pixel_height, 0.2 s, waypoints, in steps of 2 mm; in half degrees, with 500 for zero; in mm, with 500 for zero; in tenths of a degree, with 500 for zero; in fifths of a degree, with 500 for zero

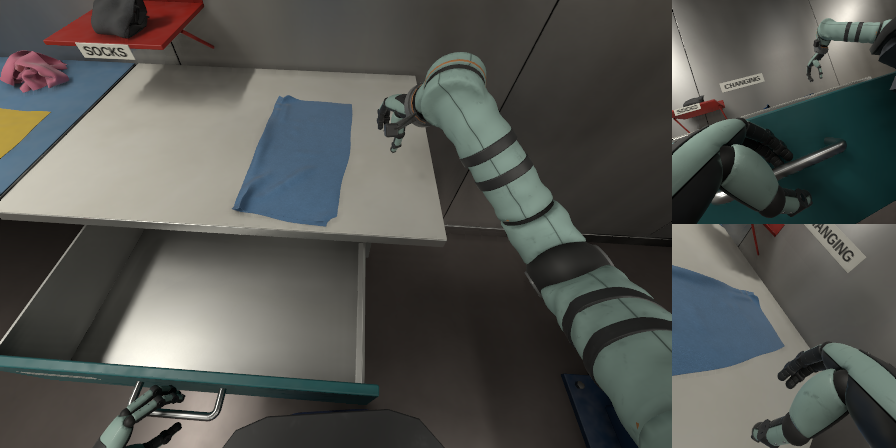R 110 356 479, -5 98 17, -28 -17 95, 49, tips 12 8 105, 18 70 105, 3 71 105. L -252 547 20, 61 67 43, -5 57 -82, 34, tips 13 -16 105, 18 -63 105, 3 -63 105. Base. Head -3 42. Camera 1286, 1 81 59, 100 -1 0

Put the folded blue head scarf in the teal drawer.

R387135465500500500501t500500500i500500500m500499500 L156418381500500500516t500508500i500492500m500492500 B500500500 E500500
